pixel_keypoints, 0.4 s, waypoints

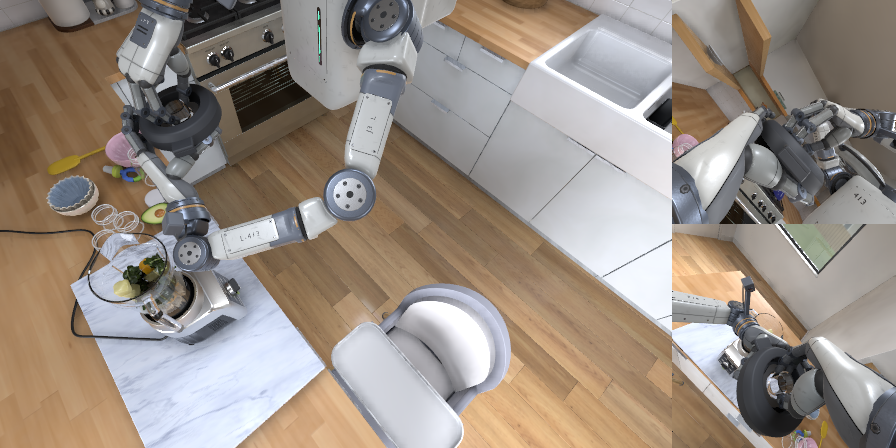R -258 -185 545, -3 48 88, -58 71 -41, 26, tips 3 24 123, 25 61 124, 7 68 125, -10 43 56, -22 42 51. L -257 -170 562, 32 -92 21, 94 34 7, 96, tips 24 12 123, 21 -130 107, -1 -118 116, -18 -103 119, -31 -125 83. Camera 1825, 1 -51 -86

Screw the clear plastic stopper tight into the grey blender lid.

R307233516350326509334342523t527535487i496487495m498482492r500500500l500500500 L317445493380363494311329492t505482504i501501501m504512502r504506501l500500500
